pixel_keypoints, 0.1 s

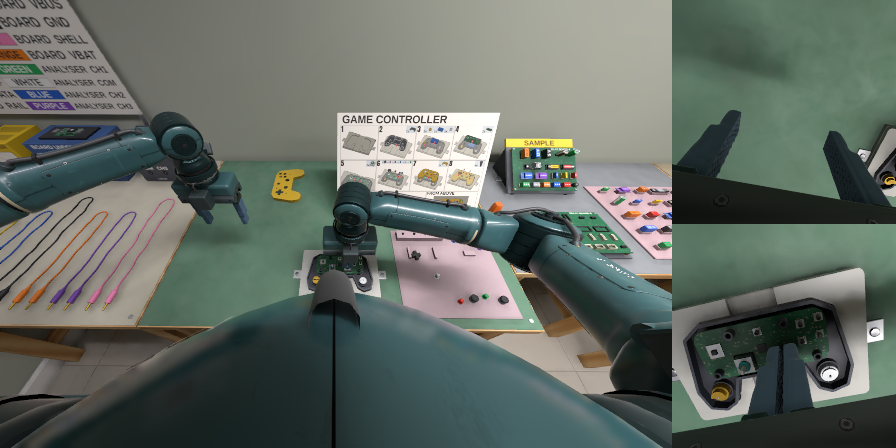R 29 95 553, 0 62 78, 100 0 0, 2. L -259 -14 530, 0 62 78, 100 0 0, 75. Base. Head 0 52. Camera 536, 0 -62 -78

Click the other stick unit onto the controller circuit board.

R513513500504556500517556500 L367431500 B500500500
